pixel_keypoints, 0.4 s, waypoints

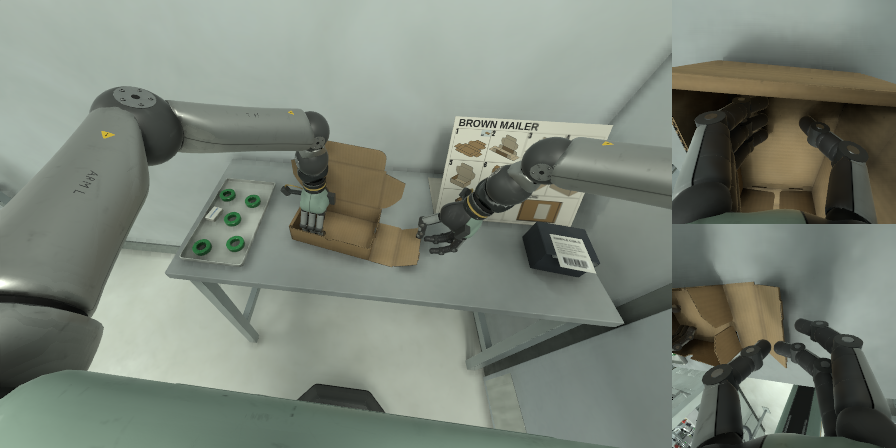R 245 39 673, -36 48 80, 88 47 12, 3, tips 0 -25 145, 23 21 149, 0 -4 142, -23 20 148. L -51 -3 770, 2 63 77, 31 -74 60, 36, tips 0 27 145, 23 -26 146, 0 -26 147, -23 -26 147. Base. Camera 618, 0 -63 -78

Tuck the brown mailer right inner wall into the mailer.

R628489510590520508595524507t500500500i500500500m500499500r500500500 L479461517486491517479515511t500506502i500488504m500500500r500500500 B500500500
